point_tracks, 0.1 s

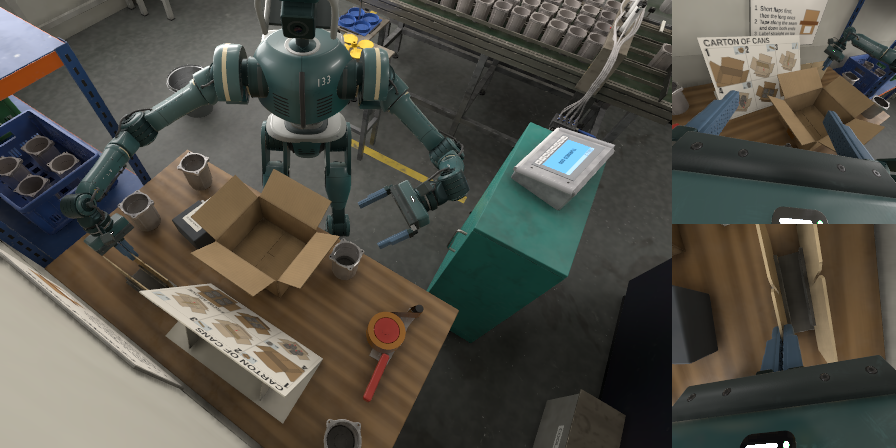R -603 91 1084, 27 66 70, -55 70 -46, 2. L 89 -2 880, -90 43 8, -34 -80 49, 110. Base. Camera 1099, 4 -52 -85
0: (102.2, 227.3, 1.000)
1: (134.0, 251.2, 1.089)
2: (128.1, 256.7, 1.079)
10: (417.8, 200.2, 0.870)
11: (361.7, 201.2, 0.911)
12: (383.0, 244.7, 0.848)
base: (0.000, 0.000, 0.000)

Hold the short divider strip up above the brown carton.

0: (99.7, 225.0, 0.989)
1: (131.9, 249.4, 1.077)
2: (126.4, 254.5, 1.068)
10: (416.1, 202.2, 0.871)
11: (362.8, 206.7, 0.900)
12: (376.6, 238.5, 0.863)
